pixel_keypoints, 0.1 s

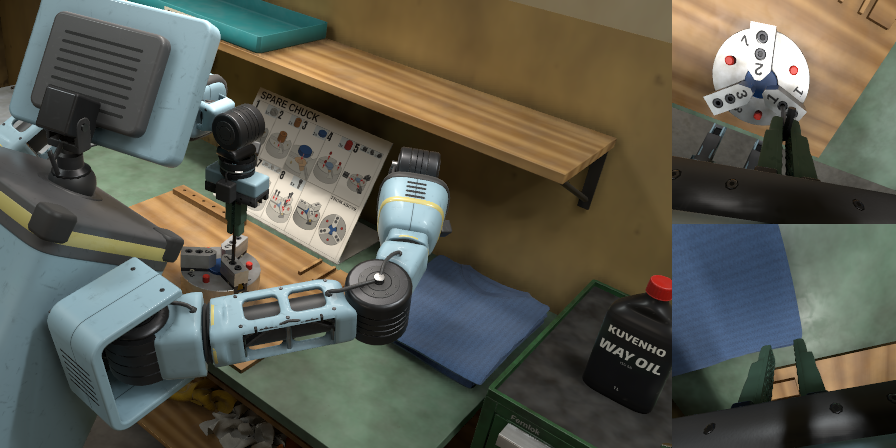R 120 83 1343, -11 86 50, -65 32 -69, 22. L -191 7 1352, -10 85 52, 88 32 -35, 6. Base. Camera 893, 11 -86 -50

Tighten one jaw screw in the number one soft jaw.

R572482500 L401421500404504504394503497 B500500500
